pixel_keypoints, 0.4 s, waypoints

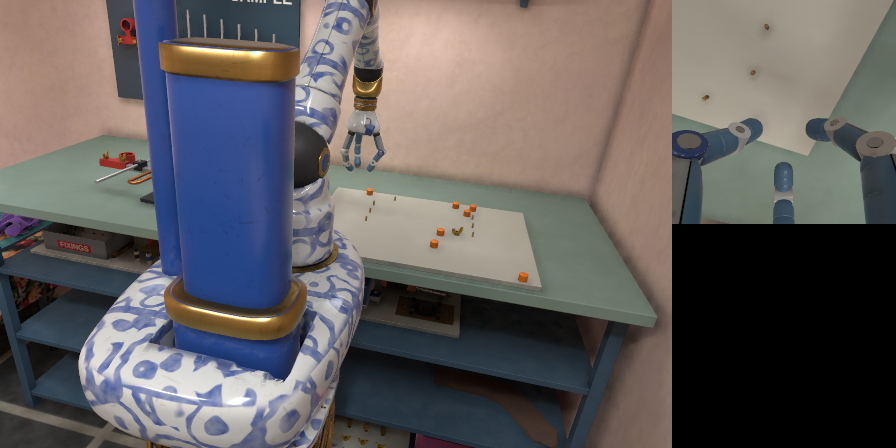R 64 -160 1308, -7 92 39, -92 -21 33, 44, tips 0 -30 146, 26 15 146, -26 15 146. Base. Camera 500, 6 -91 -41

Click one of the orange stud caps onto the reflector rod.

R539361535545427534525421535t500500500i501500500m499500500 B500500500
